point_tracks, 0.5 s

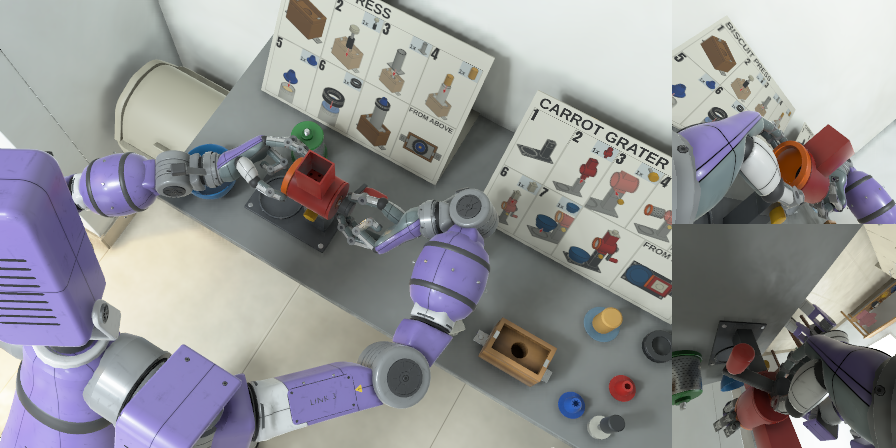R 25 -27 1293, -85 -48 19, -38 83 41, 22, tips 16 27 124, 24 64 125, 6 65 125, -10 43 56. L -78 -87 1317, 85 49 -19, -52 84 -15, 69, tips 16 -5 124, 24 -89 126, 7 -89 125, -10 -43 55. Base. Camera 1369, -1 -34 -94
0: (408.8, 241.2, 1.270)
1: (353.8, 197.5, 1.285)
2: (344.4, 217.8, 1.302)
3: (0.016, 0.027, 0.124)
4: (0.024, 0.064, 0.125)
5: (0.006, 0.065, 0.125)
6: (-0.010, 0.043, 0.056)
10: (235.9, 142.8, 1.340)
11: (277.9, 195.3, 1.311)
12: (304.4, 153.9, 1.324)
13: (0.016, -0.005, 0.124)
14: (0.024, -0.089, 0.126)
15: (0.007, -0.089, 0.125)
16: (-0.010, -0.043, 0.055)
base: (0.000, 0.000, 0.000)

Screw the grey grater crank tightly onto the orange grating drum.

0: (408.4, 241.4, 1.271)
1: (350.7, 202.2, 1.283)
2: (347.0, 212.7, 1.303)
3: (0.016, 0.049, 0.116)
4: (0.022, 0.053, 0.122)
5: (0.006, 0.054, 0.120)
6: (-0.010, 0.042, 0.056)
10: (236.4, 143.6, 1.340)
11: (276.2, 193.8, 1.290)
12: (307.1, 156.5, 1.344)
13: (0.015, 0.002, 0.124)
14: (0.024, -0.096, 0.126)
15: (0.007, -0.095, 0.125)
16: (-0.010, -0.042, 0.060)
